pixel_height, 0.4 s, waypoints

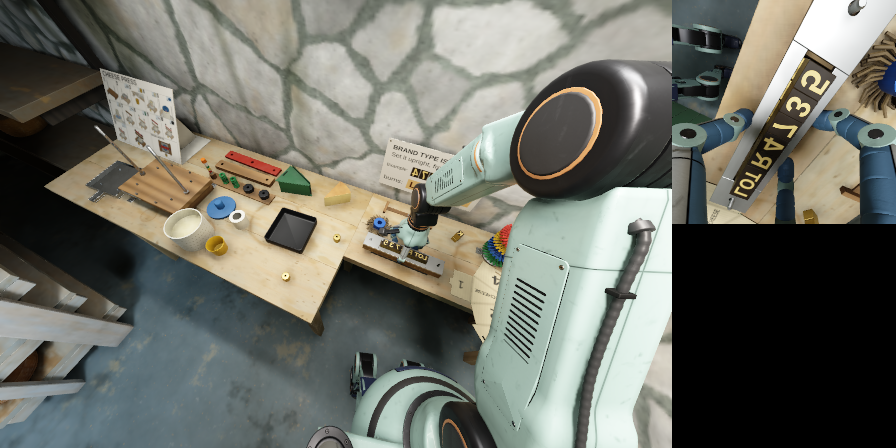R 223 664 327, -1 100 -3, 43 3 90, 60, tips 0 -41 147, 33 19 146, -29 19 145. Base. Camera 717, 0 84 54, 100 0 0

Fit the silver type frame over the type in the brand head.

R403248053500500500510t500494500i505503500m495503500 B500500500
